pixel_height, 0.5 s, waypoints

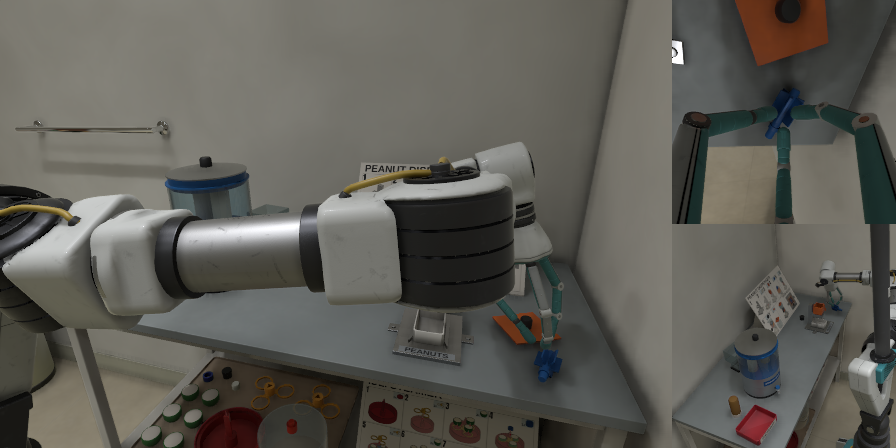R 333 420 556, 24 95 -19, 76 -31 -57, 18, tips 0 -15 200, 13 7 199, -13 7 199. Base. Camera 480, -1 35 94, 100 3 0

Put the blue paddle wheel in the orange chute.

R543350036500499500501t500500500i500500500m500500500 B500500500
